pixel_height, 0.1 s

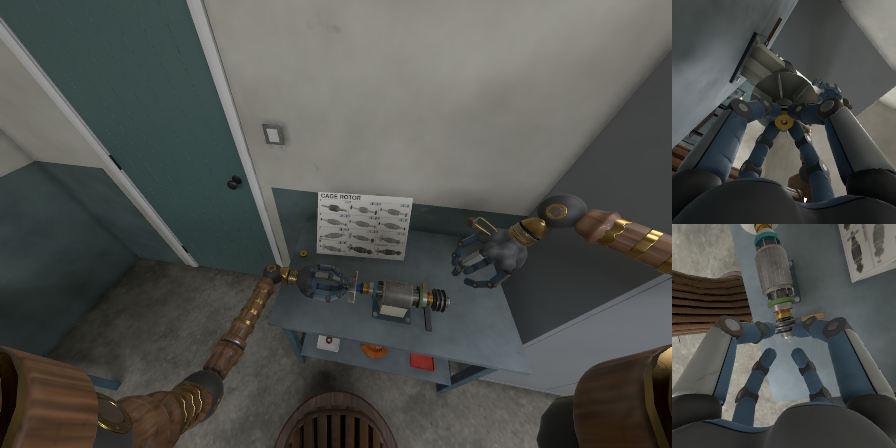R 397 609 379, -42 91 1, 85 40 34, 42, tips 0 -31 179, 30 0 179, 0 30 179, -31 0 179. L 27 781 424, 99 0 -17, 17 -14 98, 20, tips 0 20 178, 20 0 177, 0 -20 177, -21 0 178. Base. Head 0 46. Camera 896, 0 72 69, 100 0 0

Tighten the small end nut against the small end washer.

R462270287500500500501t500500501i500500500m500500500r500500500 L342284115534500494485t500484490i477499486m500524485r525500485 B500500500 E499501
